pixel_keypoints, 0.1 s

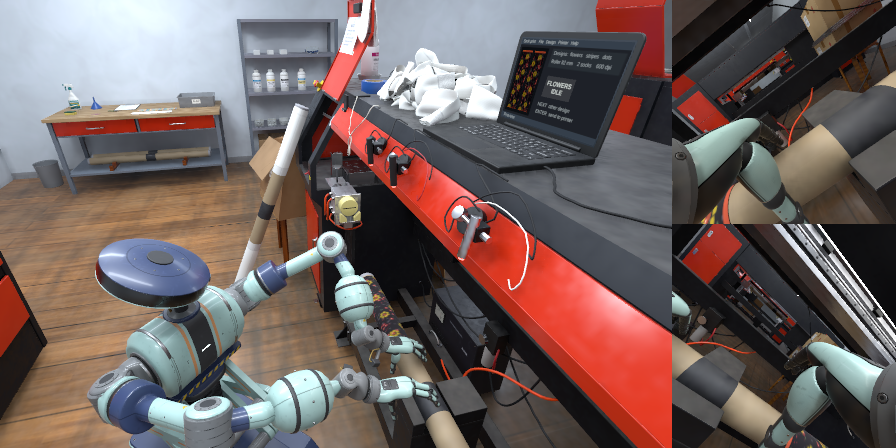R 206 485 971, 51 78 35, 85 -52 -9, 96, tips 15 -12 123, 21 106 124, 4 106 125, -13 107 122. L 245 477 1238, 30 80 52, -93 37 -3, 96, tips 15 12 123, 21 -106 124, 4 -106 126, -13 -107 122. Camera 1620, 0 -88 -47

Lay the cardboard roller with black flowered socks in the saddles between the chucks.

R565743507569800504605765508t500500500i500500500r500500500 L564681511556723510587704510t500500500i500500500m500500500
